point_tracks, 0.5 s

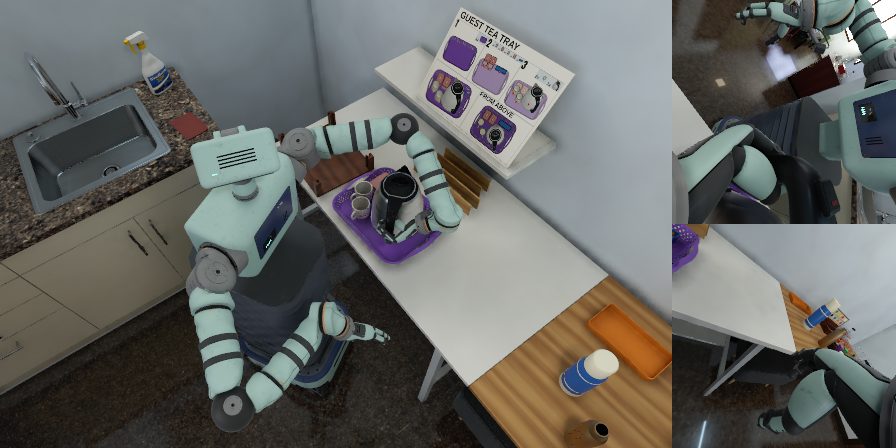R 79 325 1204, 7 57 82, 99 4 -11, 73, tips 13 10 105, 20 107 94, 4 85 105. L 130 2 1297, -87 -39 30, 32 -91 -26, 0, tips 8 -32 101, 17 -33 102, 4 -39 103. Base. Camera 1318, -8 -56 -83
0: (362.5, 323.0, 1.105)
1: (346.7, 337.9, 1.209)
2: (380.1, 340.2, 1.199)
3: (0.013, 0.010, 0.105)
4: (0.020, 0.107, 0.094)
5: (0.004, 0.085, 0.105)
10: (415.1, 239.8, 1.261)
11: (379.4, 220.8, 1.294)
12: (377.1, 226.8, 1.300)
13: (0.008, -0.032, 0.101)
14: (0.017, -0.033, 0.102)
15: (0.004, -0.039, 0.103)
base: (0.000, 0.000, 0.000)

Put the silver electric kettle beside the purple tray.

0: (365.0, 327.3, 1.104)
1: (348.7, 341.4, 1.208)
2: (382.2, 343.8, 1.198)
3: (0.012, 0.010, 0.105)
4: (0.020, 0.107, 0.095)
10: (417.7, 242.7, 1.257)
11: (381.7, 223.6, 1.289)
12: (379.5, 229.6, 1.295)
13: (0.025, -0.052, 0.092)
14: (0.016, -0.025, 0.096)
15: (0.005, -0.025, 0.095)
base: (-0.023, 0.012, 0.020)
